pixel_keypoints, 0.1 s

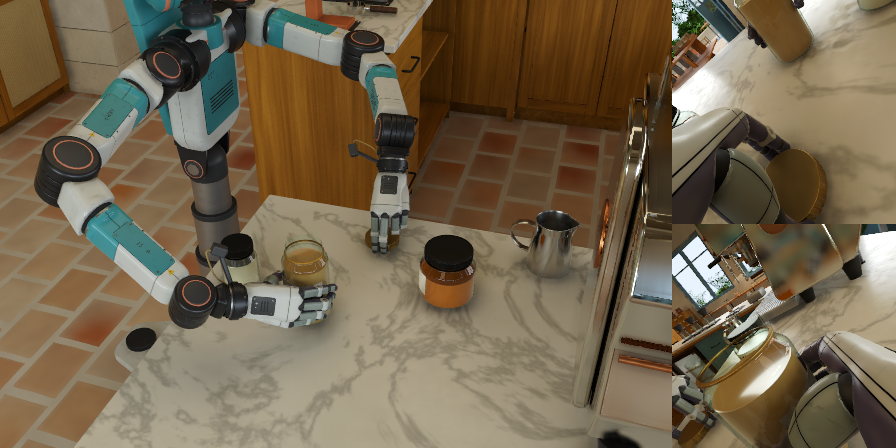R -50 107 1302, 50 -20 84, 85 28 -44, 82, tips 15 -1 122, 21 96 121, 4 95 123, -13 94 119, -28 95 102. L 96 25 1506, 3 82 58, 15 -58 80, 69, tips 15 -4 122, 24 -88 123, 6 -89 123, -8 -31 78, -18 -32 70. Camera 909, -4 -82 -58

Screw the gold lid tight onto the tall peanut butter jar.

R434615500452575497491597502t500511500i500498500l500499500 L545444500546500497542533503t500495500i500501500m500503500r500500500l500500500
